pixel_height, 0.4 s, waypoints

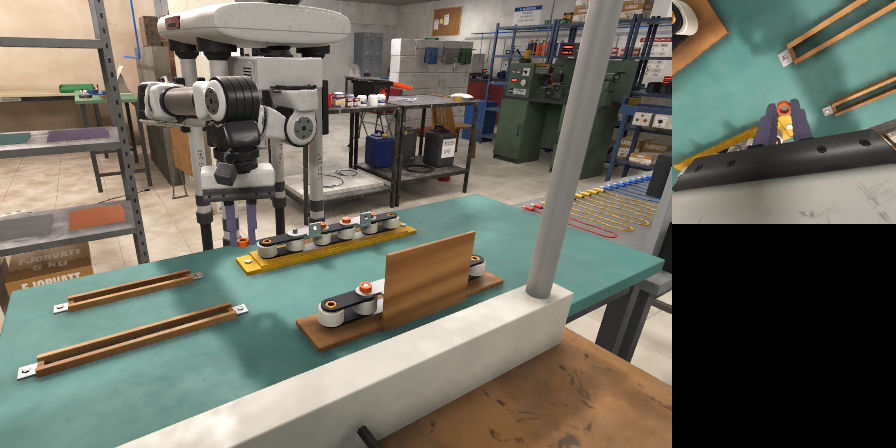R -153 287 630, 0 100 -1, -97 -1 -26, 19. Base. Camera 399, 1 38 92, 100 -2 0

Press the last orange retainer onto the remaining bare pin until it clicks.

R280215109500500500482 B500500500
